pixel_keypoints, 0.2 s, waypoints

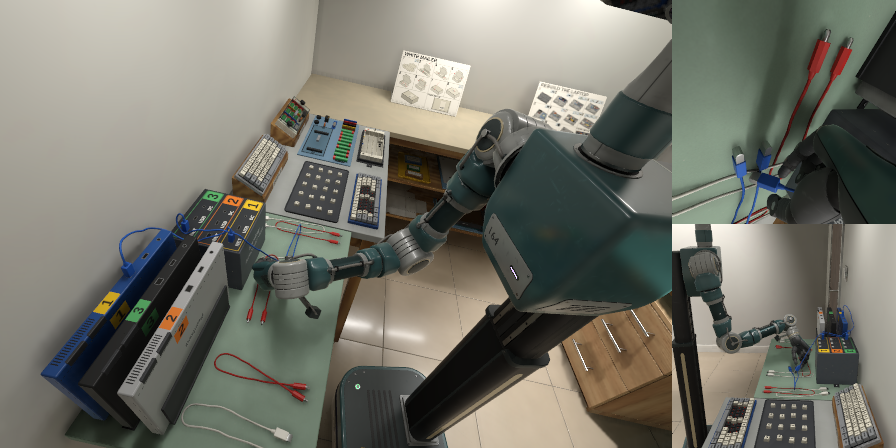R -149 112 843, 11 -32 94, -83 49 26, 10, tips 15 29 125, 15 65 126, 6 44 74, -10 40 66, -21 39 60. Base. Camera 716, 16 -72 -68

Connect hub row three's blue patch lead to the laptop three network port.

R431595508448558508441563506t501500499i500499500m500500500r500500500l500500500 B500500500
